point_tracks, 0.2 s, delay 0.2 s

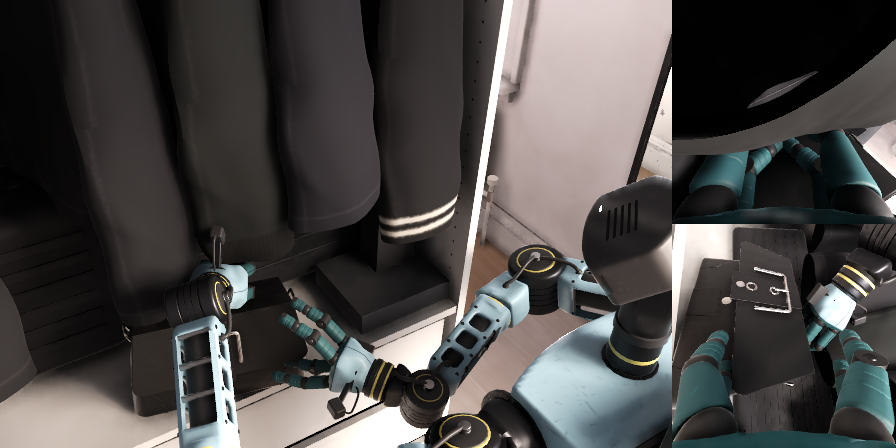R -72 181 1109, -91 -35 22, 14 -76 -63, 112, tips 19 -66 131, 19 66 131, -19 66 131, -19 -68 130. L -166 82 1158, 6 -11 99, 100 6 -6, 0, tips 19 3 130, 19 -6 132, -19 -5 132, -19 4 131. Camera 956, 1 -80 -60
0: (360.1, 371.4, 1.083)
1: (284.0, 368.1, 1.151)
2: (292.4, 311.5, 1.068)
3: (0.019, -0.066, 0.131)
4: (0.019, 0.066, 0.131)
5: (-0.019, 0.066, 0.131)
6: (-0.019, -0.068, 0.130)
10: (214.1, 289.0, 1.039)
11: (237.6, 274.5, 1.158)
12: (225.2, 273.8, 1.159)
13: (0.019, 0.003, 0.130)
14: (0.019, -0.006, 0.132)
15: (-0.019, -0.005, 0.132)
16: (-0.019, 0.004, 0.131)

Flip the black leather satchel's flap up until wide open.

0: (358.1, 370.4, 1.083)
1: (282.1, 368.0, 1.151)
2: (289.4, 311.6, 1.067)
6: (-0.019, -0.064, 0.132)
10: (208.8, 283.0, 1.021)
11: (233.5, 269.6, 1.139)
12: (220.9, 268.9, 1.140)
13: (0.019, -0.027, 0.108)
14: (0.019, 0.039, 0.091)
15: (-0.019, 0.039, 0.091)
16: (-0.019, -0.039, 0.091)
